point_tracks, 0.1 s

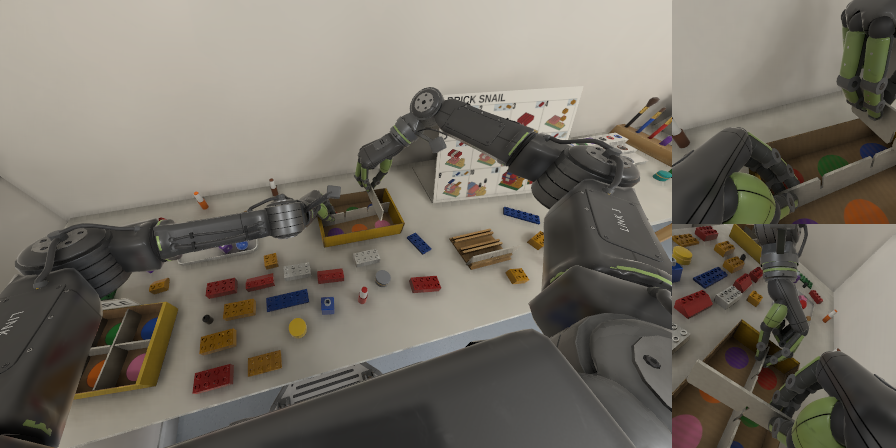R 92 -106 613, -6 63 77, -98 12 -18, 0, tips 16 40 124, 25 52 125, 8 53 125, -10 43 56, -22 42 50. L -15 -22 628, 49 40 78, 24 79 -56, 0, tips 15 -41 124, 23 -55 125, 6 -53 125, -10 -43 56, -22 -42 51. Base. Head -15 51. Camera 518, 0 -62 -78
0: (377.6, 144.9, 0.520)
1: (372.0, 184.0, 0.615)
2: (365.0, 184.7, 0.611)
3: (0.016, 0.040, 0.124)
4: (0.025, 0.052, 0.125)
5: (0.008, 0.053, 0.125)
6: (-0.010, 0.043, 0.056)
7: (-0.022, 0.042, 0.050)
10: (304.4, 193.9, 0.535)
11: (330.6, 218.1, 0.623)
12: (329.0, 212.6, 0.634)
13: (0.015, -0.041, 0.124)
14: (0.023, -0.055, 0.125)
15: (0.006, -0.053, 0.125)
16: (-0.010, -0.043, 0.056)
17: (-0.022, -0.042, 0.051)
base: (0.000, 0.000, 0.000)
head: (-0.264, 0.894)

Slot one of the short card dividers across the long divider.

0: (377.2, 149.1, 0.529)
1: (371.7, 186.9, 0.624)
2: (364.8, 187.6, 0.620)
3: (0.019, 0.059, 0.116)
4: (0.021, 0.043, 0.121)
5: (0.005, 0.044, 0.120)
7: (-0.021, 0.041, 0.051)
10: (304.4, 193.9, 0.535)
11: (330.6, 218.1, 0.623)
12: (328.9, 212.6, 0.634)
13: (0.014, -0.056, 0.119)
14: (0.022, -0.048, 0.123)
15: (0.005, -0.044, 0.121)
16: (-0.011, -0.042, 0.056)
17: (-0.021, -0.042, 0.051)
